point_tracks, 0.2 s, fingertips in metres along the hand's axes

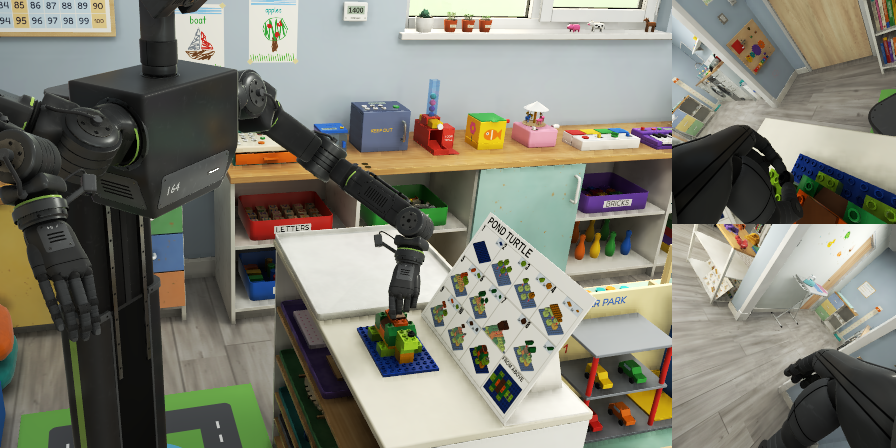R -329 111 932, -6 91 40, 63 34 -70, 81, tips 13 -10 103, 18 89 104, 3 90 105, -11 90 102, -24 88 86. L 128 198 1593, -6 91 40, 23 -38 90, 5, tips 15 -26 90, 15 -50 91, 6 -38 52, -9 -36 47, -19 -35 42. Base. Camera 910, 5 -92 -40
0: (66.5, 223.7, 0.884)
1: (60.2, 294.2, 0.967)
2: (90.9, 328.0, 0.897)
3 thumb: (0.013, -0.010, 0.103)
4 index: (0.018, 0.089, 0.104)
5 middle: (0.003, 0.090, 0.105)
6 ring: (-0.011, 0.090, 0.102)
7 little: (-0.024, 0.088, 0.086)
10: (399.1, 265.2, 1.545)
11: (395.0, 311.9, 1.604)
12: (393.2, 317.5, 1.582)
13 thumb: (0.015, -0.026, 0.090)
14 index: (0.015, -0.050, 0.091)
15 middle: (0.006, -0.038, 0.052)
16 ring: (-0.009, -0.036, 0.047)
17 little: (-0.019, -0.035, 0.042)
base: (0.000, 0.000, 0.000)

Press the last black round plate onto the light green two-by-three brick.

0: (66.4, 224.0, 0.884)
1: (60.2, 294.3, 0.967)
2: (90.9, 328.2, 0.897)
10: (407.7, 277.6, 1.520)
11: (403.5, 325.2, 1.577)
12: (402.0, 329.9, 1.559)
13 thumb: (0.015, -0.032, 0.088)
14 index: (0.016, -0.045, 0.089)
15 middle: (0.006, -0.037, 0.053)
17 little: (-0.018, -0.035, 0.042)
